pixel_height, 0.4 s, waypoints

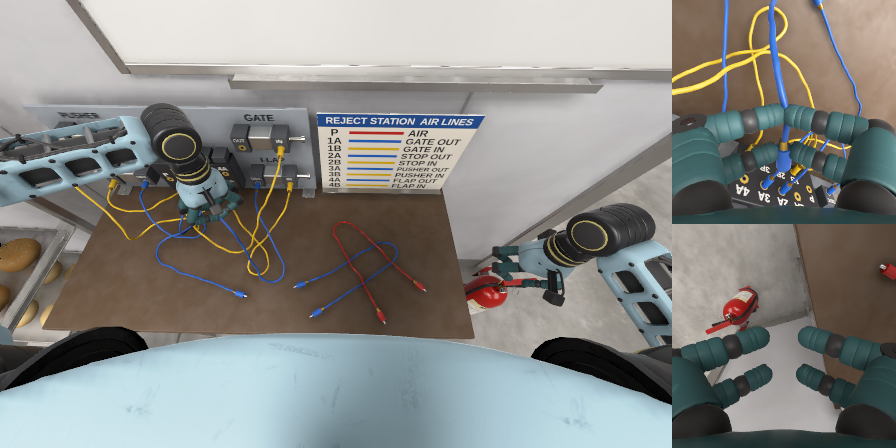R 391 543 163, 0 100 0, -95 0 31, 20, tips 19 -18 109, 19 18 109, -19 18 109, -19 -18 109. L -266 491 285, -8 99 -6, -81 -10 -58, 0, tips 18 6 106, 19 -6 107, -19 -11 107, -19 11 107. Base. Head 1 62. Camera 674, 0 88 47, 100 0 0

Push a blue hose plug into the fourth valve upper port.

R511273131500500500501t500499499i500500500m500500500r500500500 L214192154500571505500t500490493i500515485m500517486r500483486 B500500500
